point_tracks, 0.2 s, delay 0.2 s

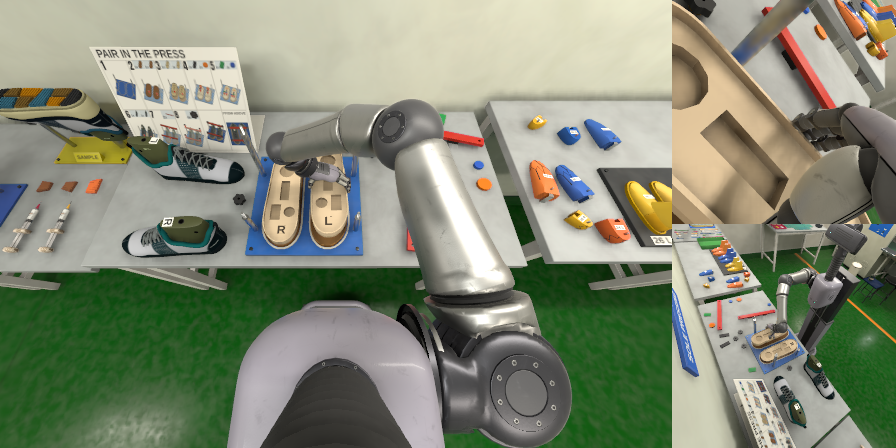R -20 -113 663, 2 40 92, 100 -5 0, 81, tips 13 -16 100, 18 93 102, 3 93 104, -10 94 100. Base. Head 0 66. Camera 1442, 0 -41 -91
0: (326.0, 157.8, 0.553)
1: (311.2, 185.6, 0.663)
2: (345.1, 184.0, 0.663)
3: (0.013, -0.016, 0.100)
4: (0.018, 0.093, 0.102)
5: (0.003, 0.093, 0.104)
6: (-0.010, 0.094, 0.100)
base: (0.000, 0.000, 0.000)
head: (0.000, 1.150)

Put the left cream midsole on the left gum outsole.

0: (326.4, 167.0, 0.569)
1: (311.8, 192.2, 0.679)
2: (345.0, 191.8, 0.678)
3: (0.012, -0.005, 0.103)
4: (0.018, 0.082, 0.105)
5: (0.003, 0.085, 0.105)
6: (-0.011, 0.092, 0.100)
head: (0.002, 1.150)
